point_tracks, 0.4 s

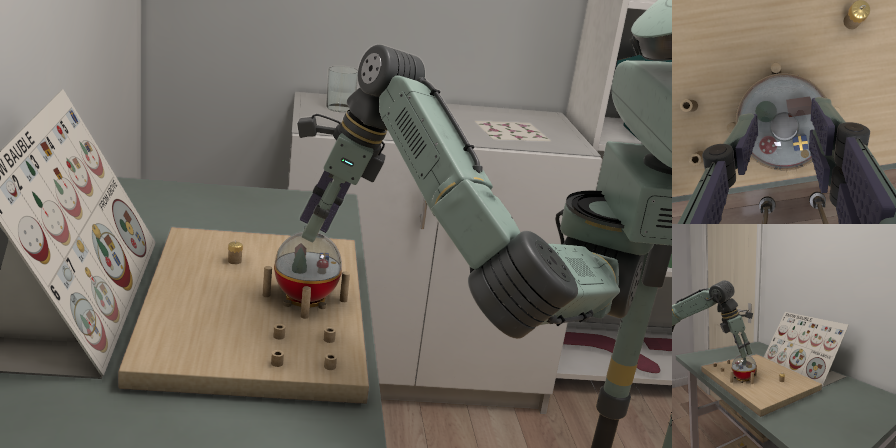R -30 -3 1320, -43 81 40, 13 -38 92, 40. Camera 671, 9 -92 -39
0: (350.0, 151.8, 1.272)
1: (311.1, 229.2, 1.292)
2: (317.5, 213.5, 1.347)

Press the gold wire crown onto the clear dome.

0: (333.0, 130.3, 1.285)
1: (294.7, 207.2, 1.305)
2: (301.6, 192.6, 1.361)
